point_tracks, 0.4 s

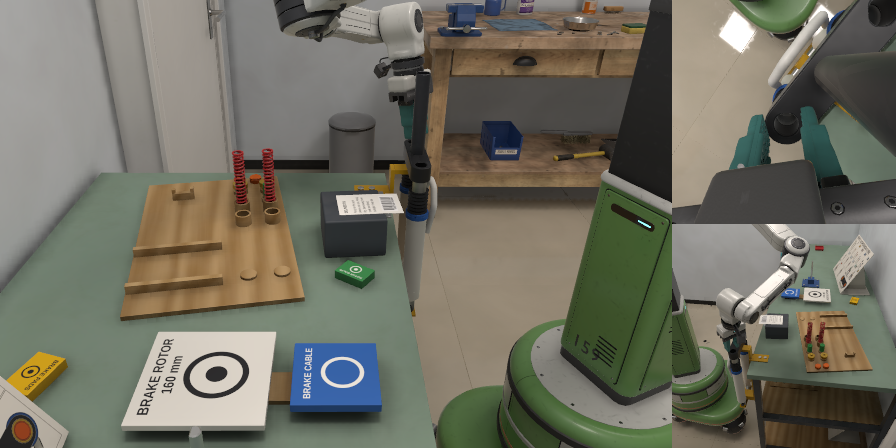R 173 -202 1248, 17 92 35, -66 37 -65, 30. Base. Camera 558, 0 -87 -49
0: (408.0, 73.7, 1.206)
1: (421.5, 126.7, 1.264)
2: (408.4, 132.8, 1.232)
base: (0.000, 0.000, 0.000)

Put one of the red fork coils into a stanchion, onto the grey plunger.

0: (398.7, 38.8, 1.158)
1: (413.3, 95.3, 1.218)
2: (399.2, 101.2, 1.183)
